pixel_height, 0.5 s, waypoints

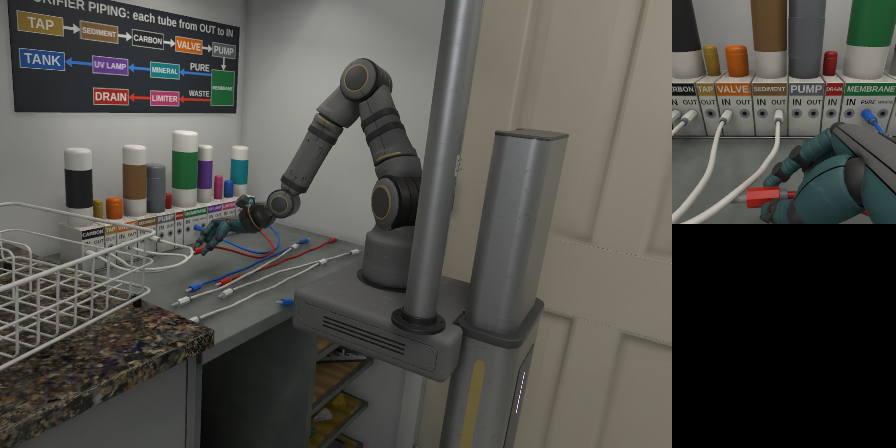R -271 386 1140, -56 71 -43, -62 -2 78, 1, tips 10 28 105, 19 47 106, 5 37 57. Base. Camera 447, 2 26 97, 100 -9 0

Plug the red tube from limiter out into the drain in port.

R198226088499571501499t509533484i500471483m500500497 B500500500
